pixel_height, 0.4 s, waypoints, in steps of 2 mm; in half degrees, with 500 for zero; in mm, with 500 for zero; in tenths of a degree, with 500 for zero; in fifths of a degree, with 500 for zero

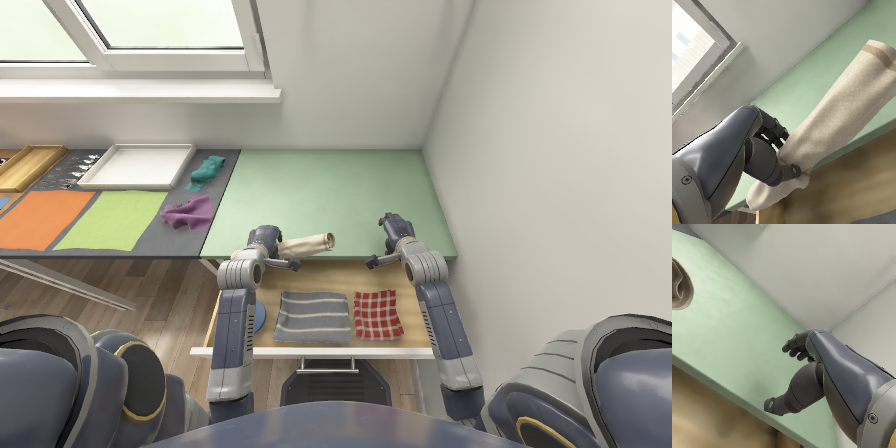R 152 588 369, -3 94 34, -10 -34 94, 80, tips 15 0 124, 21 94 126, 3 95 125, -13 95 122, -27 94 107. L -181 601 348, 0 96 28, 0 28 -96, 35, tips 15 -13 125, 21 -65 128, 2 -61 127, -12 -54 120, -28 -52 109. Base. Head 0 54. Camera 1496, 0 81 58, 100 0 0

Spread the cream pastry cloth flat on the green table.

R384237454500500500501t500500500i500500500m500500500r500500500l500502500 L277252446502497513483t502462491i500523493m502514494r500500500l500501500 B500500500
